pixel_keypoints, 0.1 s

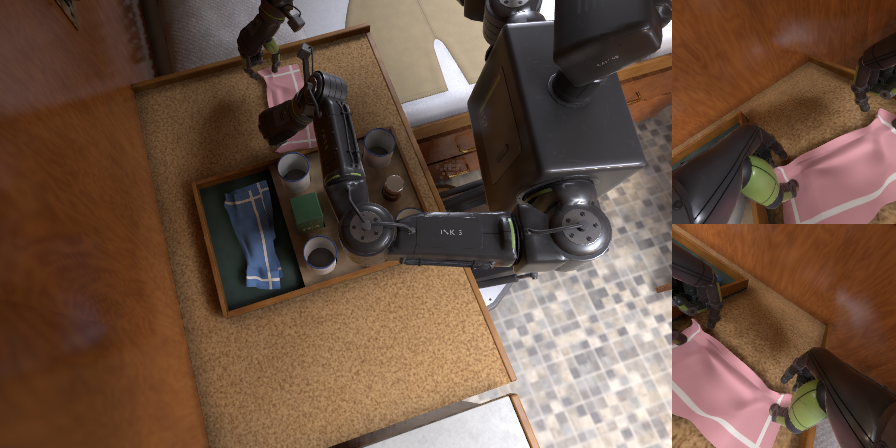R -172 -367 1104, 11 44 89, -92 38 -7, 19, tips 15 23 124, 15 70 125, 6 44 74, -10 40 66, -21 39 60. L -128 -214 1052, -2 13 99, 97 -23 5, 19, tips 15 -23 124, 15 -71 125, 6 -43 74, -10 -40 66, -22 -39 60. Base. Camera 969, 0 -32 -95

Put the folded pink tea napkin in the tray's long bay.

R410215508435267507421276510t500500500i500500500m500500500r500500499l500500500 L430336507449365503436371507t500500500i500500500m500500500r500499500l500500500 B500500500
